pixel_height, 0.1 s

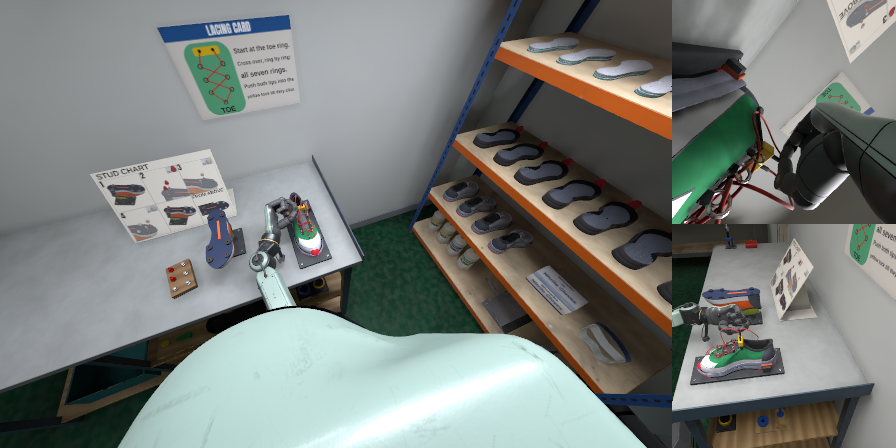R -157 654 579, 74 -15 66, -67 -11 73, 0, tips 22 49 129, 25 62 131, 8 54 76, -14 52 67. Base. Camera 823, 0 81 59, 100 0 0

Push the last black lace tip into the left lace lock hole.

R295203162498500500500t505521485i504481486m500500500r500499501 B500500500
